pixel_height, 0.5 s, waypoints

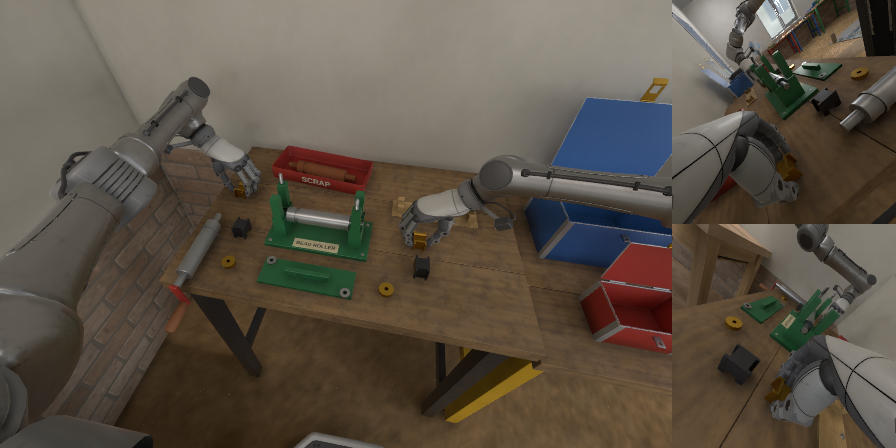R 199 550 446, -8 100 1, -99 -8 14, 27, tips 15 28 135, 25 72 136, 7 71 136, -12 71 132. L -267 547 628, 8 100 -3, -94 9 32, 41, tips 14 -22 134, 25 -80 135, 6 -79 135, -11 -80 131. Base. Head 9 47. Camera 572, 0 74 67, 100 0 0

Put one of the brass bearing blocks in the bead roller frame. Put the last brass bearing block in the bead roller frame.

R419239022500500500483t502521493i499490497m500496498r500494499 L239189021500500501483t501492500i499507500m500508500r500511500 B500500500
